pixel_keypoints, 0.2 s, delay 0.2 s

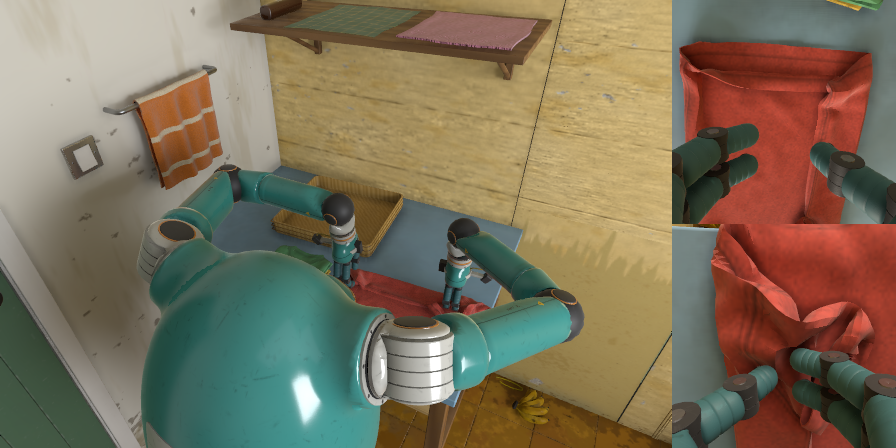R 308 202 1200, 6 77 64, -40 60 -69, 8, tips 0 -13 145, 12 12 146, -12 13 146. L 38 126 1165, 15 67 73, 38 -71 59, 34, tips 0 26 145, 12 -25 146, -12 -25 147. Base. Camera 1718, -4 -80 -60

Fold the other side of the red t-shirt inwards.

R620577492617617494614631490t500499500i500501500m500501500 L506539496516570497507598492t500500500i500500500m500499500 B500500500
